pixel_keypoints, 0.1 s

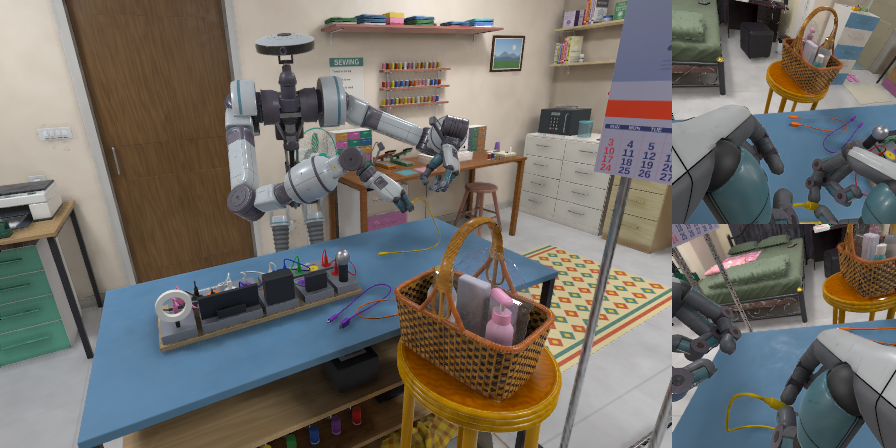R 246 -55 1292, 61 56 56, 32 47 -82, 0, tips 24 45 133, 27 69 136, 9 55 79. L 308 -123 1273, -63 75 20, -36 -51 78, 9, tips 24 -37 133, 26 -79 135, 9 -54 93. Base. Camera 576, -4 -94 -35

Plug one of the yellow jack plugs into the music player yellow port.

R555441489574463495578469489t501506498i501493496m500500500 L611406501586446498589449504t500500500i500499501m500500499
